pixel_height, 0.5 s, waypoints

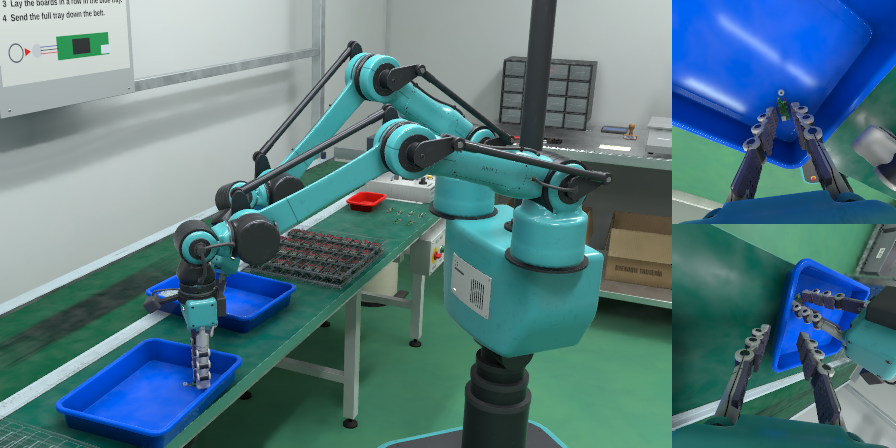R -245 645 1353, -21 82 -53, -30 -57 -76, 42. L -234 704 1262, 0 100 0, -34 0 94, 25. Camera 726, 1 31 95, 100 -2 0

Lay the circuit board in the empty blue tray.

R201323081 L200365041500500500501
